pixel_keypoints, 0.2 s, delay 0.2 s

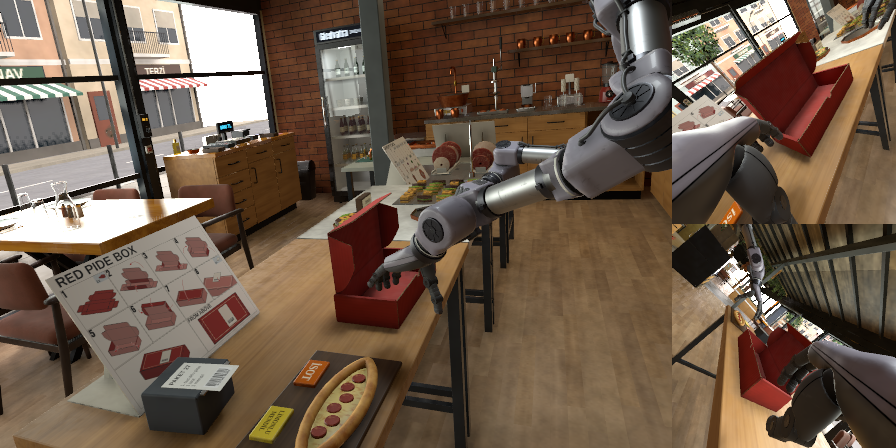R 376 -14 1424, -45 89 8, -68 -28 -68, 40, tips 15 20 124, 23 74 125, 5 74 125, -11 40 66, -27 37 59. L 155 145 971, 9 92 38, 56 27 -78, 96, tips 15 21 118, 27 -115 119, 5 -116 120, -17 -116 116, -42 -111 97. Base. Camera 1339, -11 -96 -27

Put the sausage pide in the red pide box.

R645437500632497502620486498t500500500i500500500m500500500r500500499l500500500 L543551432572653433523626424t500500500i500499500m500499500r500500500l500500500 B500500500
